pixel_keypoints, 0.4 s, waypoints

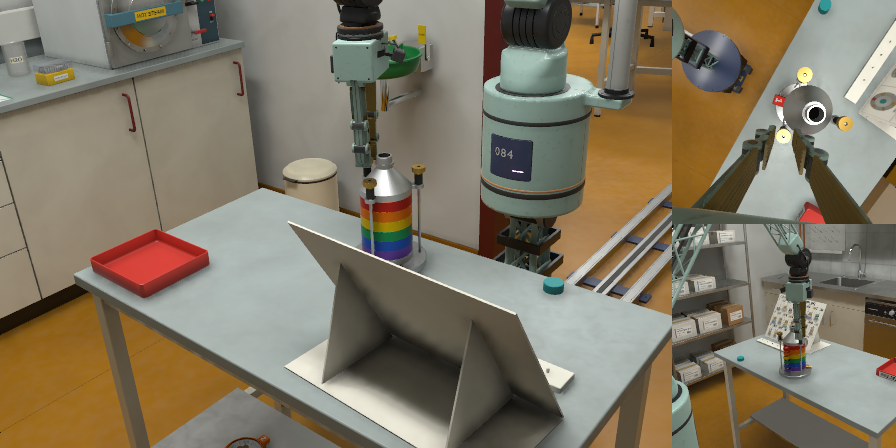R 63 -150 1496, 6 90 44, -32 44 -84, 34. Base. Camera 756, -6 -90 -44

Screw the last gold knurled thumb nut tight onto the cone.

R526308500525386500534398500 B500500500
